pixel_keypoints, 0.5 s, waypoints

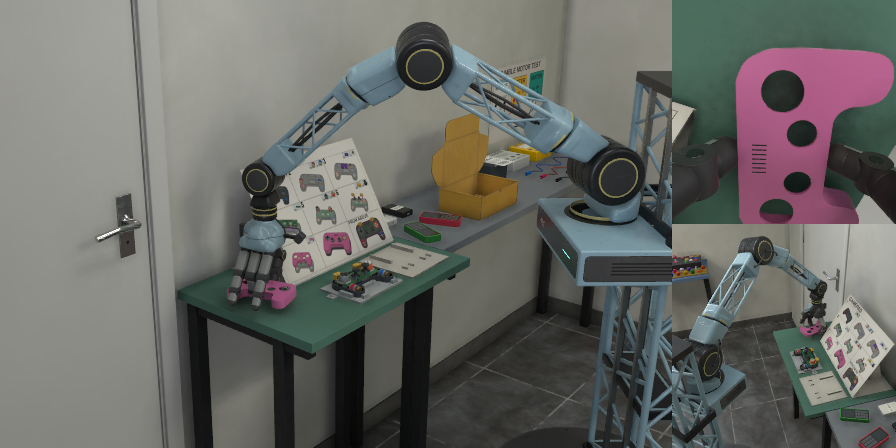R -170 150 2088, -1 94 33, -39 30 -87, 60, tips 0 -44 170, 30 108 170, 0 40 171, -30 110 169. Camera 1683, 1 -94 -34

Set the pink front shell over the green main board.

R461485509462549504463562507t500505499i500496502m500494498r500492505
